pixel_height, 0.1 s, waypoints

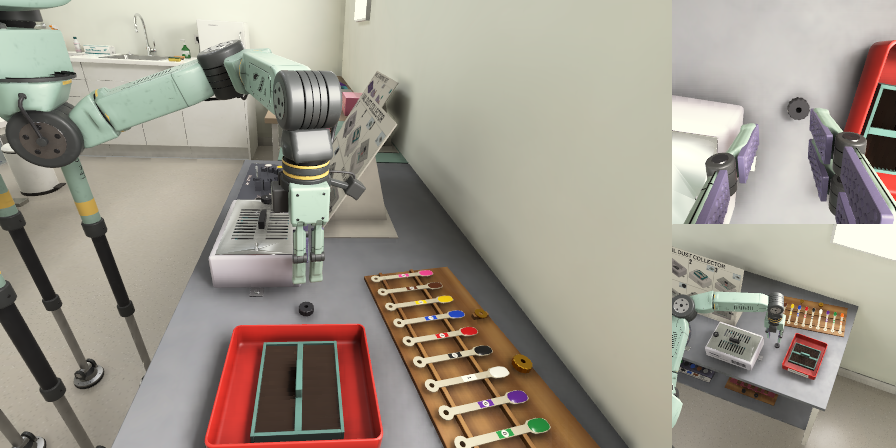R -33 320 430, -1 100 0, 23 1 -97, 40. Base. Camera 415, 3 50 87, 100 -5 0

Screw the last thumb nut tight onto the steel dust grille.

R307279069500461499500 B500500500
